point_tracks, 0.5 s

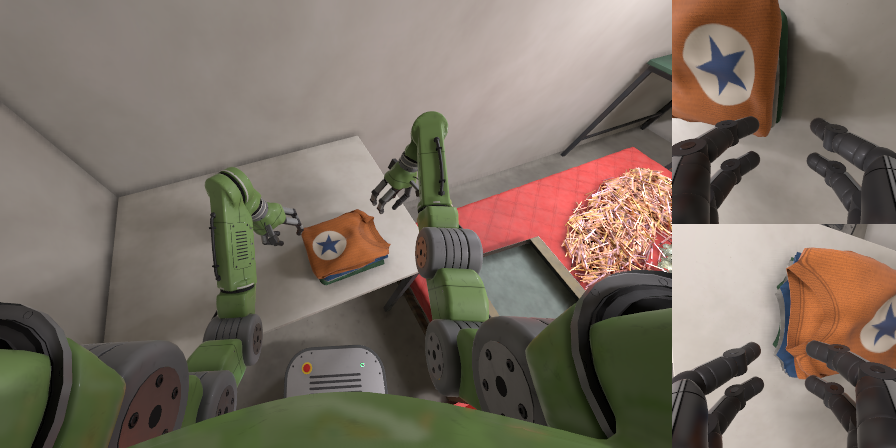R 155 -63 772, -27 64 72, -82 24 -51, 40, tips 18 -28 147, 18 28 147, -18 28 147, -18 -28 147. L -145 25 731, 30 38 87, -86 50 8, 45, tips 19 31 147, 18 -31 147, -18 -31 147, -18 31 147. Base. Head -3 58. Camera 772, 0 -53 -85
0: (402.1, 173.2, 0.685)
1: (391.1, 201.2, 0.788)
2: (377.3, 205.0, 0.757)
3: (0.018, -0.028, 0.147)
4: (0.018, 0.028, 0.147)
5: (-0.018, 0.028, 0.147)
6: (-0.018, -0.028, 0.147)
10: (263.9, 214.9, 0.626)
11: (276.9, 237.0, 0.733)
12: (295.5, 226.0, 0.728)
13: (0.019, 0.031, 0.147)
14: (0.018, -0.031, 0.147)
15: (-0.018, -0.031, 0.147)
16: (-0.018, 0.031, 0.147)
base: (0.000, 0.000, 0.000)
head: (-0.051, 1.011)

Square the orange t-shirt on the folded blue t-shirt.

0: (402.2, 173.2, 0.686)
1: (391.1, 201.3, 0.788)
2: (377.4, 205.1, 0.757)
3: (0.018, -0.027, 0.147)
4: (0.018, 0.027, 0.147)
5: (-0.018, 0.027, 0.147)
6: (-0.018, -0.027, 0.147)
10: (256.6, 207.8, 0.589)
11: (264.0, 235.5, 0.693)
12: (289.4, 222.9, 0.695)
13: (0.019, 0.038, 0.147)
14: (0.018, -0.038, 0.147)
15: (-0.018, -0.038, 0.147)
16: (-0.018, 0.038, 0.147)
